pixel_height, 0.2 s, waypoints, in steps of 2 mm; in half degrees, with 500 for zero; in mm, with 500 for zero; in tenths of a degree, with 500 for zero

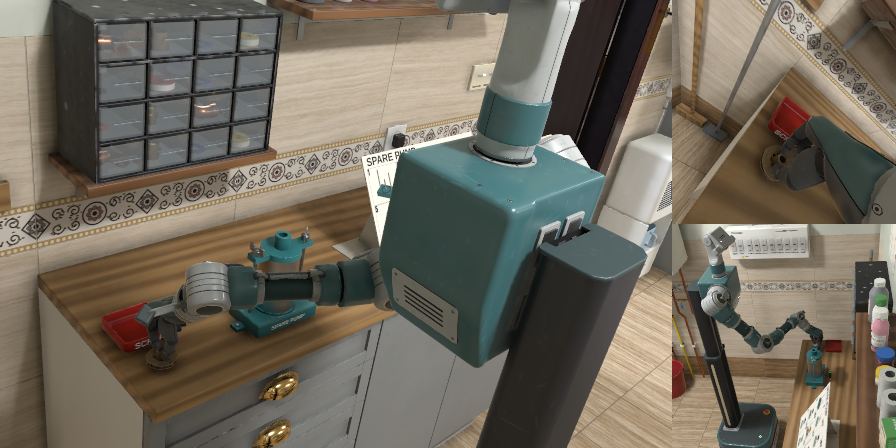R -192 839 1005, -1 100 2, -68 -2 73, 5, tips 15 33 124, 15 62 125, 7 44 66, -10 40 59, -21 40 53. Base. Camera 1721, 7 47 88, 99 -15 0

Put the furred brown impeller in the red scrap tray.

R159334455500500500495t500508498i501492498m500500497r500501499l500501498 B500500500
